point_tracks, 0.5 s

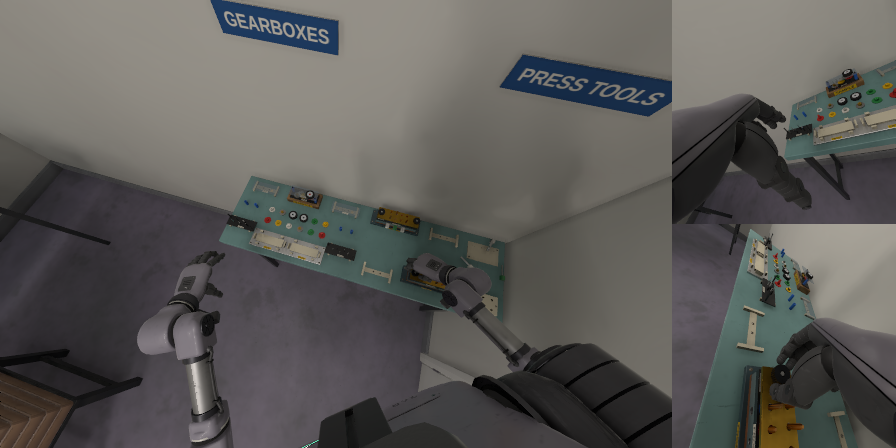R 294 180 843, 0 36 93, -74 -63 24, 29, tips 14 25 124, 22 69 125, 5 69 125, -12 41 61, -27 39 55. L -354 154 693, 1 14 99, 10 98 -14, 96, tips 15 12 123, 26 -105 124, 5 -106 125, -16 -106 122, -40 -102 103. Base. Camera 933, 0 -36 -93
0: (426.9, 266.0, 0.730)
1: (420.3, 276.5, 0.837)
2: (409.4, 267.5, 0.848)
3: (0.014, 0.025, 0.124)
4: (0.022, 0.069, 0.125)
5: (0.005, 0.069, 0.125)
6: (-0.012, 0.041, 0.061)
7: (-0.027, 0.039, 0.055)
10: (193.2, 277.6, 0.574)
11: (218.5, 293.5, 0.684)
12: (217.5, 254.6, 0.701)
13: (0.015, 0.012, 0.123)
14: (0.026, -0.105, 0.124)
15: (0.005, -0.106, 0.125)
16: (-0.016, -0.106, 0.122)
17: (-0.040, -0.102, 0.103)
base: (0.000, 0.000, 0.000)

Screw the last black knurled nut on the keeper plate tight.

0: (427.7, 265.6, 0.730)
1: (420.6, 270.5, 0.843)
2: (409.8, 272.9, 0.840)
3: (0.015, 0.028, 0.124)
4: (0.022, 0.067, 0.125)
5: (0.005, 0.066, 0.125)
6: (-0.011, 0.040, 0.066)
7: (-0.027, 0.038, 0.059)
10: (193.1, 277.6, 0.574)
11: (218.5, 293.5, 0.684)
12: (217.4, 254.5, 0.701)
